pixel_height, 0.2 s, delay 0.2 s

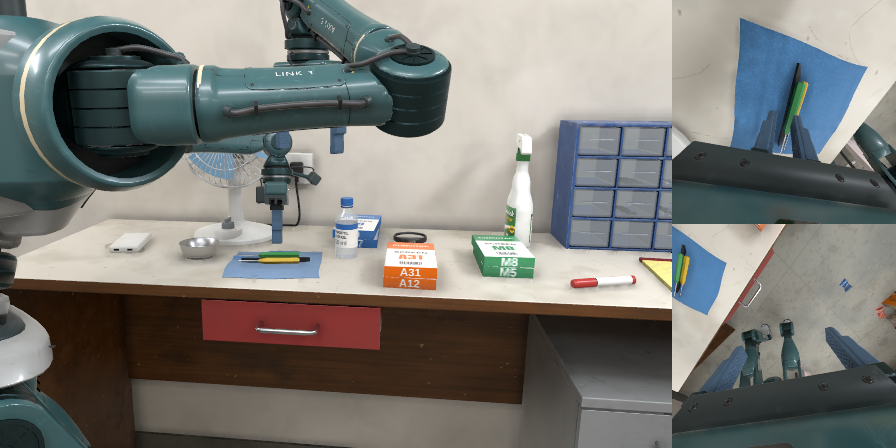R -42 75 905, 0 100 0, 72 0 -69, 110. L -128 312 1252, 1 98 -20, 4 -20 -98, 21. Base. Camera 469, 0 22 98, 100 -1 0

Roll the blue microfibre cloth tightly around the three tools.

R308142395 L276231159519500501500 B500500500
